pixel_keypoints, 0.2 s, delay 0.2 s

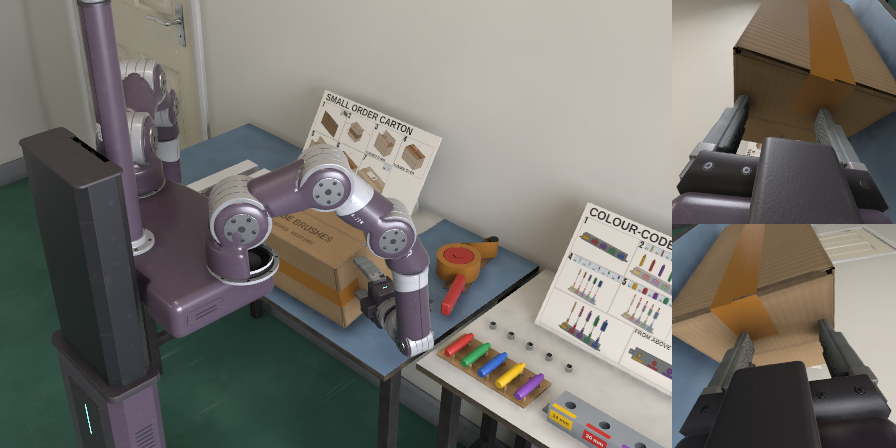R 56 118 1869, -44 -48 75, -4 -83 -55, 80. L -207 -16 2073, 92 19 -34, 3 83 56, 80. Base. Camera 2014, 0 -84 -54

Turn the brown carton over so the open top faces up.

R562613512531591509518551496 L382465509425502502411467495 B500500500
